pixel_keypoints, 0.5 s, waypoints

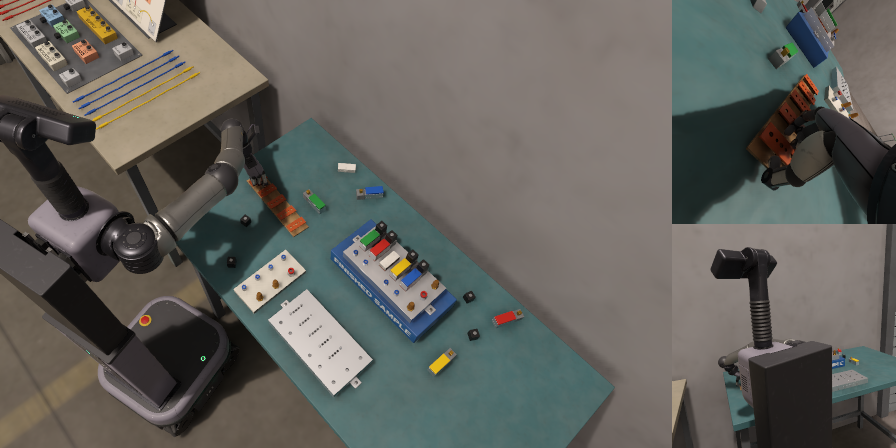R -260 -145 1777, -3 51 86, 62 69 -38, 22, tips 13 15 90, 14 63 92, 5 36 62, -8 34 55. Base. Camera 2323, 4 -51 -86

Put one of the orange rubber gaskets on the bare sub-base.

R418403501419430500424440502t500504500i500495500m500500500r500500499 B500500500
